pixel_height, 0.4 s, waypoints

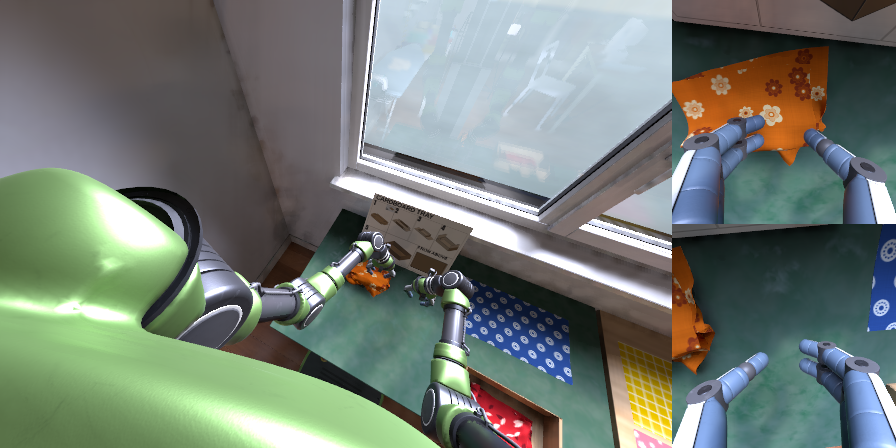R 327 918 263, 5 100 -2, 89 -5 -45, 33, tips 0 -26 146, 12 25 147, -12 24 147. L 188 935 376, 0 100 0, 90 0 -44, 43, tips 0 31 146, 12 -29 147, -12 -29 147. Base. Camera 1010, 0 83 56, 100 0 0

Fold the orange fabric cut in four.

R416297092500500500501t500500500i500501500m500500500 L367263051499488500515t500508500i500492500m500492500 B500500500
